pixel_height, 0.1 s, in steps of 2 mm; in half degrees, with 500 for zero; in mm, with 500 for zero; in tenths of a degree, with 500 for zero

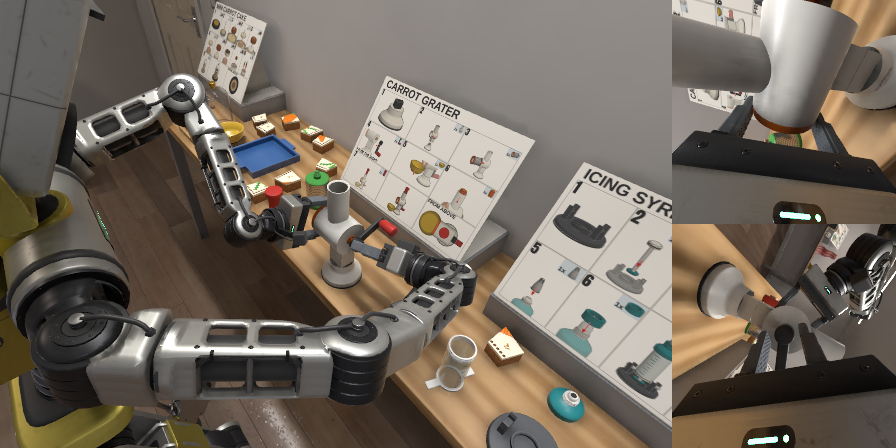R 57 573 560, -76 20 62, -53 -75 -39, 40. L -26 574 665, 74 34 58, -27 94 -21, 75. Base. Camera 1558, 0 67 74, 100 0 0

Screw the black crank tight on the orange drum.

R366250495514502482500 L324216492499501500491 B500500500
